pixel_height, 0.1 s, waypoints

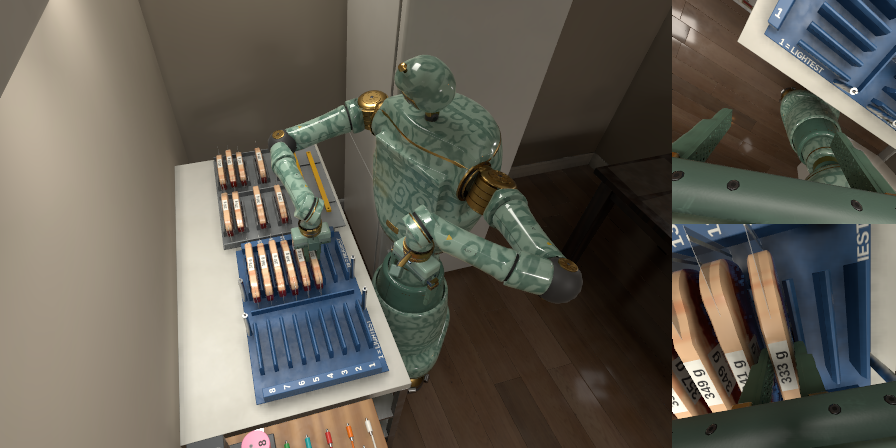R -76 1054 864, 0 100 0, 97 0 25, 24. L 184 886 638, 0 100 0, -58 0 82, 110. Base. Camera 1131, 0 72 69, 100 0 0

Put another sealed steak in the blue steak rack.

R311255078500500501502 L410282245 B500500500
